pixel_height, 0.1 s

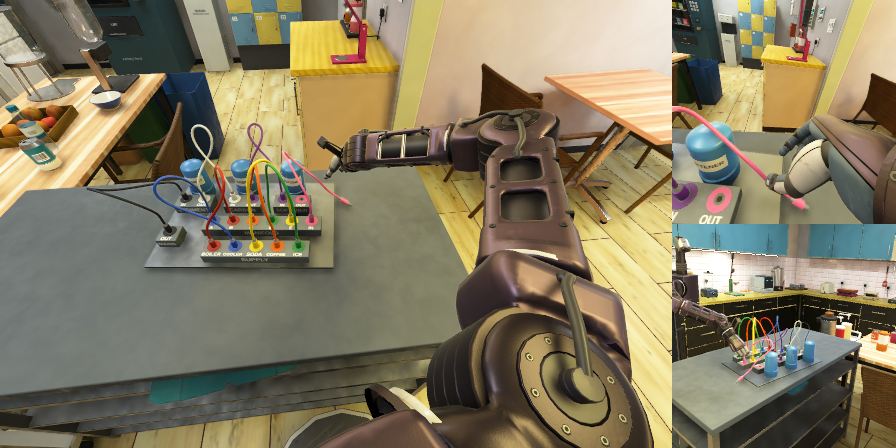R -18 455 588, -51 85 15, 28 0 96, 16, tips 13 20 104, 13 59 105, 5 37 62, -8 34 55, -18 33 50. Base. Head -36 49. Camera 584, 0 75 66, 100 0 0

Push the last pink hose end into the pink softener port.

R336170131500500500501t500500500i500500500m500500500r500500500l500500499 B500500500
